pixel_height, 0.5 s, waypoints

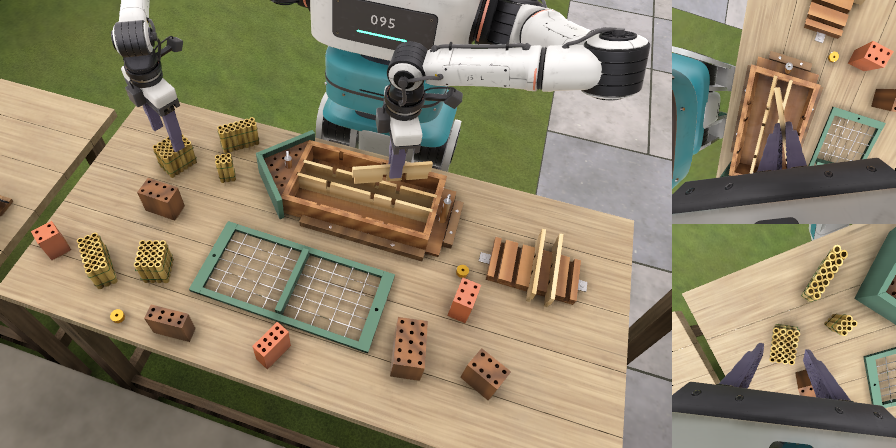R -373 925 860, 0 100 0, 69 0 -73, 74. L 123 864 712, 1 100 -1, 9 -1 -100, 7. Base. Camera 1029, 0 83 56, 100 -1 0

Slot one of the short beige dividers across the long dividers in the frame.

R166133104500500500500 L357153165500424501493 B500500500
